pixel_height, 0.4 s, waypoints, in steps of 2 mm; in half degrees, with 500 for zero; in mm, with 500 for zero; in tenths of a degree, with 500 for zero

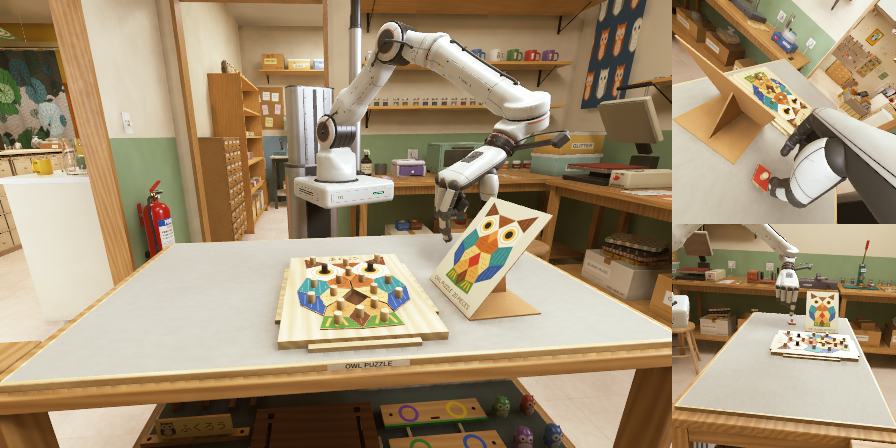R 278 214 665, -2 100 0, -98 -2 -21, 26, tips 21 34 177, 21 100 178, 9 62 105, -14 57 94, -30 55 84. Base. Camera 1119, 0 27 96, 100 1 0

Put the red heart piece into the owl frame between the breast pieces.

R465234449500506498499t500500500i500499500m500500500r500500500l500501499 B500500500
